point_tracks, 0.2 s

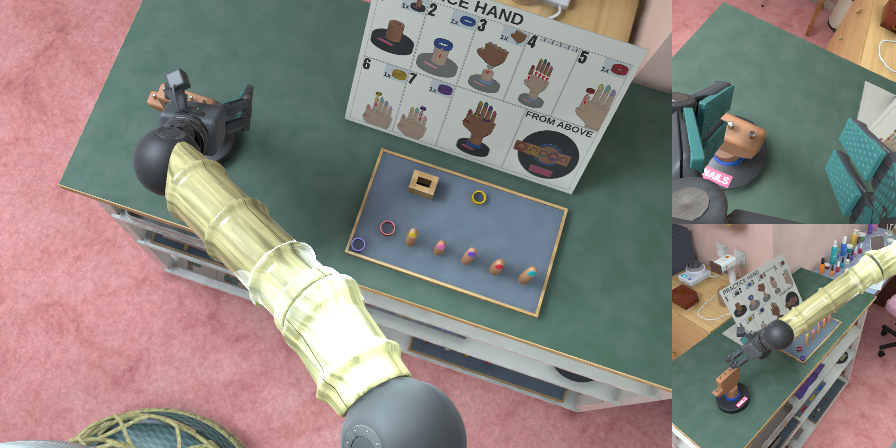R -184 -192 1220, 13 -49 86, 99 16 -5, 88. Camera 1343, 0 -27 -96
0: (191.3, 126.9, 1.117)
1: (178.9, 90.9, 1.223)
2: (248.6, 101.9, 1.218)

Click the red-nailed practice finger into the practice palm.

0: (231.4, 143.5, 1.116)
1: (210.3, 109.8, 1.222)
2: (277.9, 113.2, 1.219)
